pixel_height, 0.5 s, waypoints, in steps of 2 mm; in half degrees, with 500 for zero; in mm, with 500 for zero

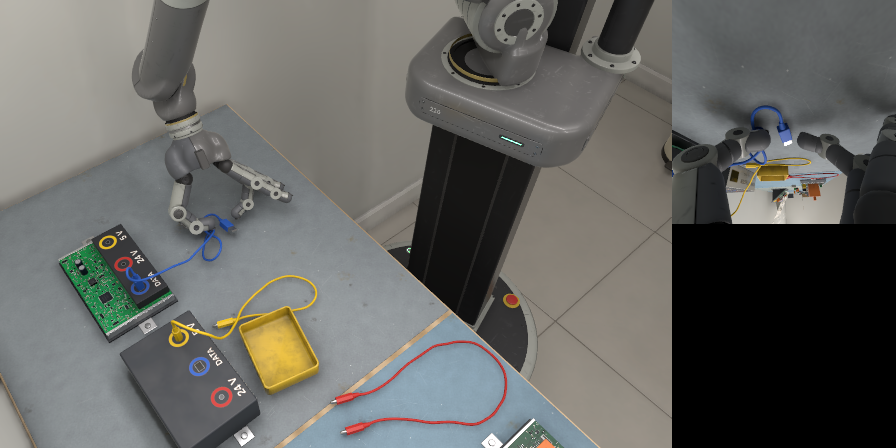R -199 834 689, 30 85 -43, 87 -6 48, 32, tips 0 -29 157, 30 125 157, 0 26 160, -30 119 162. Camera 1701, 1 77 63, 100 -1 0

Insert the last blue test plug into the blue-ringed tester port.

R224224429500502499501t500499501i500502498m500500500r500505494
